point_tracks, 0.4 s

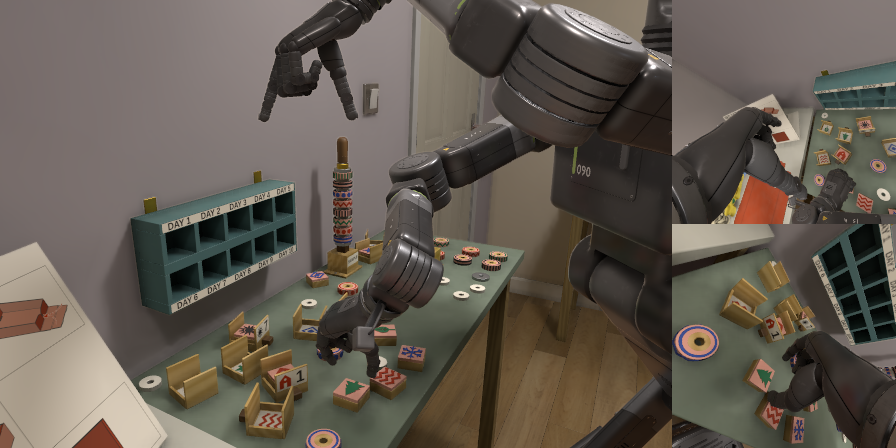R 23 219 769, 15 83 53, -87 -14 47, 35, tips 15 12 125, 15 81 125, 6 43 74, -10 40 66, -22 39 59. L -38 -150 657, 1 96 29, 99 -5 14, 72, tips 15 12 123, 15 -106 124, 6 -43 74, -10 -40 66, -21 -39 59. Base. Camera 499, -1 -96 -29
0: (338.2, 305.9, 0.705)
1: (365.6, 367.8, 0.756)
2: (334.4, 358.3, 0.782)
3: (0.015, 0.012, 0.125)
4: (0.015, 0.081, 0.125)
5: (0.006, 0.043, 0.074)
6: (-0.010, 0.040, 0.066)
7: (-0.022, 0.039, 0.059)
10: (304.7, 14.4, 0.623)
11: (340.8, 110.6, 0.663)
12: (272.4, 111.8, 0.650)
13: (0.015, 0.012, 0.123)
14: (0.015, -0.106, 0.124)
15: (0.006, -0.043, 0.074)
16: (-0.010, -0.040, 0.066)
17: (-0.021, -0.039, 0.059)
base: (0.000, 0.000, 0.000)

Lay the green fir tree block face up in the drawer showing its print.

0: (336.0, 309.3, 0.701)
1: (363.8, 371.0, 0.752)
2: (332.8, 361.4, 0.778)
4: (0.016, 0.081, 0.125)
7: (-0.021, 0.039, 0.059)
10: (299.9, 16.5, 0.616)
11: (337.0, 113.5, 0.657)
12: (268.0, 115.1, 0.644)
14: (0.016, -0.106, 0.124)
base: (-0.001, 0.000, 0.001)
